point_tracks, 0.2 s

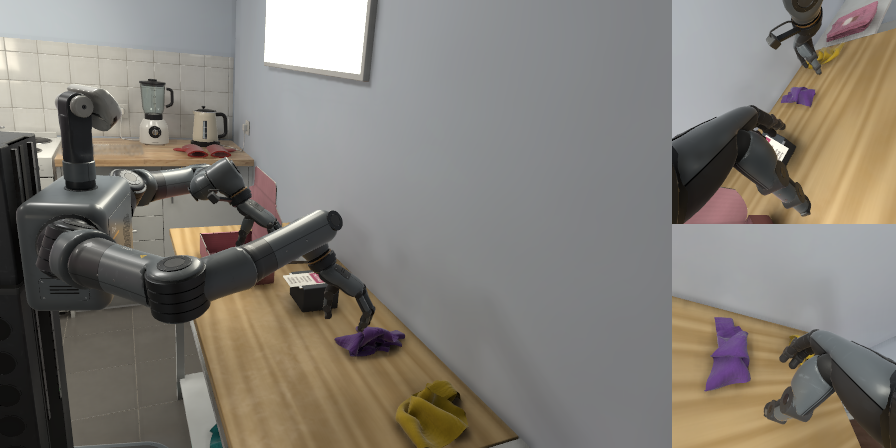R 22 213 1105, -8 94 32, 97 14 -18, 64, tips 17 7 124, 27 87 125, 6 88 125, -16 88 121. L -204 70 1278, -7 95 31, -99 -11 11, 96, tips 17 13 122, 29 -106 123, 6 -107 125, -18 -107 121. Base. Camera 1478, 9 -94 -32
0: (349.4, 268.0, 1.066)
1: (327.0, 312.1, 1.112)
2: (362.6, 318.7, 1.097)
3: (0.017, 0.007, 0.124)
4: (0.027, 0.087, 0.125)
5: (0.006, 0.088, 0.125)
6: (-0.016, 0.088, 0.121)
10: (259.7, 206.2, 1.241)
11: (237.6, 246.7, 1.285)
12: (279.7, 251.9, 1.272)
13: (0.017, 0.013, 0.122)
14: (0.029, -0.106, 0.123)
15: (0.006, -0.107, 0.125)
16: (-0.018, -0.107, 0.121)
base: (0.000, 0.000, 0.000)

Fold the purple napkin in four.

0: (348.1, 268.7, 1.090)
1: (328.5, 311.7, 1.138)
2: (358.8, 318.6, 1.119)
3: (0.017, 0.011, 0.123)
4: (0.026, 0.081, 0.125)
5: (0.006, 0.081, 0.125)
6: (-0.016, 0.083, 0.121)
10: (259.7, 206.2, 1.241)
11: (237.5, 246.7, 1.284)
12: (279.7, 251.9, 1.272)
